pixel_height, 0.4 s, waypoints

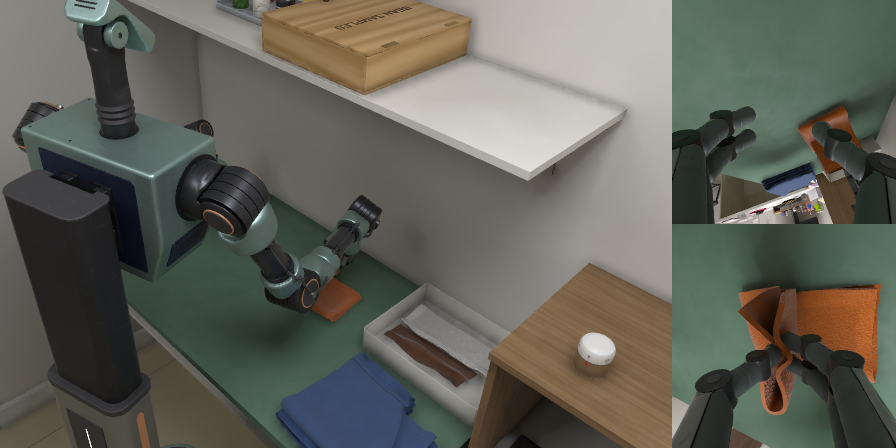R 36 1119 1403, -30 90 31, 62 44 -65, 0, tips 0 -10 146, 12 5 147, -12 6 147. L -277 1092 1607, 39 86 -34, 90 -27 34, 51, tips 0 34 145, 12 -33 147, -12 -34 147. Base. Camera 1243, 2 58 81, 100 -4 0

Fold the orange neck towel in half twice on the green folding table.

R332260122t500521489i500484492m500485493 L228206152500500500501t500500500i500500500m500500500 B500500500
